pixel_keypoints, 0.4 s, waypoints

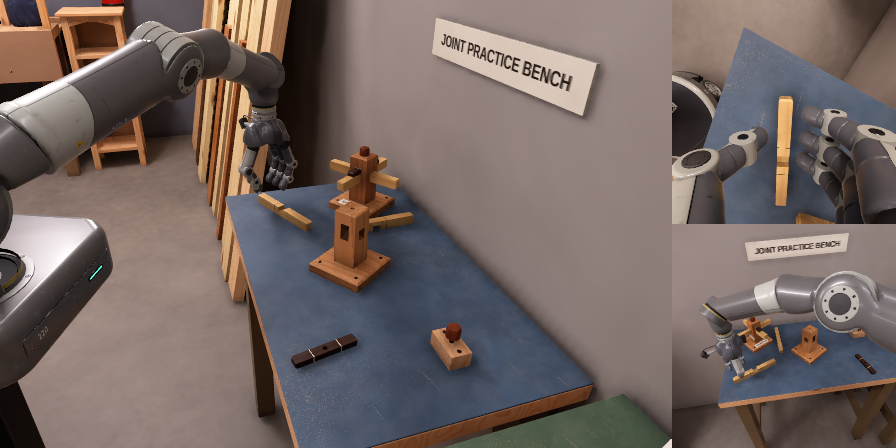R -182 -113 1308, -3 87 49, 75 -31 59, 35, tips 0 -30 176, 30 28 178, 0 28 178, -30 28 178. Camera 631, 2 -87 -50

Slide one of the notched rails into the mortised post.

R429392515421459514441449517t500501500i500500500m500500500r500500500
